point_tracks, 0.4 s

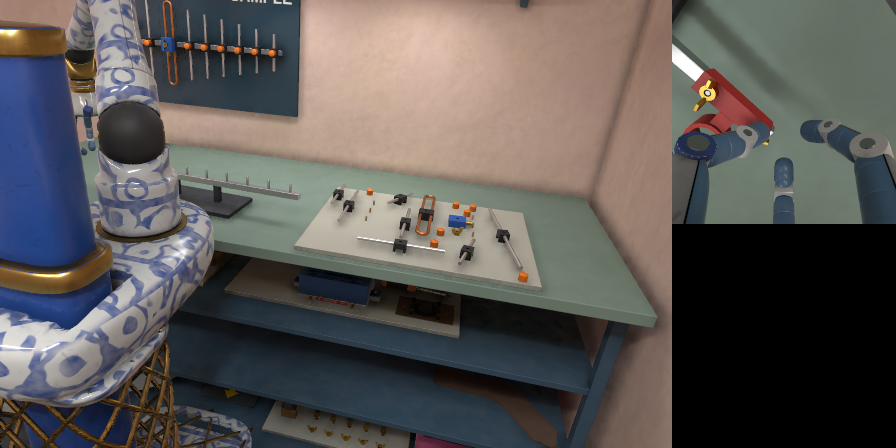R -654 -204 1298, -6 91 40, -100 -6 1, 32, tips 0 -23 146, 22 12 147, -22 12 147. Base. Camera 500, 6 -91 -41
0: (84.6, 101.6, 1.250)
1: (101.2, 147.5, 1.298)
2: (81.7, 146.3, 1.298)
3: (0.000, -0.023, 0.146)
4: (0.022, 0.012, 0.147)
5: (-0.022, 0.012, 0.147)
base: (0.000, 0.000, 0.000)

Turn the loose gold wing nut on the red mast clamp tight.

0: (93.6, 100.2, 1.247)
1: (109.8, 144.2, 1.314)
2: (90.0, 147.4, 1.276)
3: (0.000, -0.025, 0.147)
4: (0.022, 0.012, 0.146)
5: (-0.021, 0.012, 0.147)
